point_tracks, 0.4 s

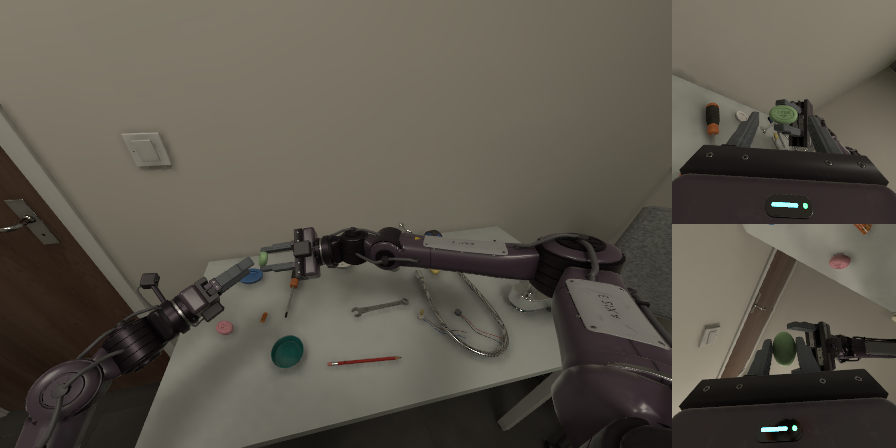R -162 82 524, -99 15 8, 11 91 -40, 33. L -201 98 495, 65 -50 57, 42 -40 -82, 70. Base. Camera 558, 0 -83 -55
0: (316.1, 251.0, 0.514)
1: (266.0, 247.5, 0.534)
2: (265.6, 269.5, 0.513)
10: (188.5, 306.2, 0.426)
11: (245.8, 262.2, 0.458)
12: (242.5, 271.7, 0.532)
base: (0.000, 0.000, 0.000)

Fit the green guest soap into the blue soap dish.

0: (316.3, 251.1, 0.515)
1: (266.2, 248.0, 0.534)
2: (265.9, 268.9, 0.514)
10: (205.4, 294.2, 0.445)
11: (259.5, 252.8, 0.477)
12: (254.4, 263.6, 0.551)
